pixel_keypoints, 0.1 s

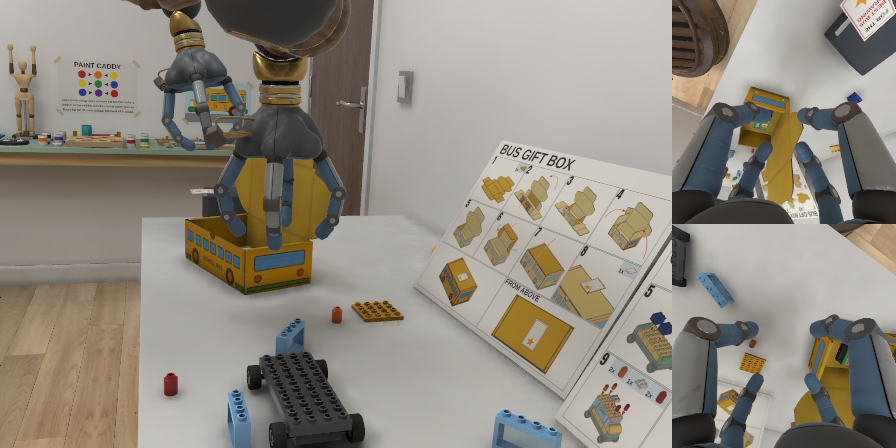R -83 4 976, -2 96 26, 4 -26 96, 103, tips 0 -61 179, 62 0 178, 0 61 179, -62 0 178. L -256 -172 1318, 20 98 3, -17 0 99, 59, tips 0 40 179, 39 0 179, 0 -39 179, -39 0 179. Base. Camera 371, 6 -97 -23

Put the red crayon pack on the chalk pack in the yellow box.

R458396437454542433459505441t500500500i500500500m500500500r500500500 L361285500374376502373368497i500500500m500500500r500500500 B500500500
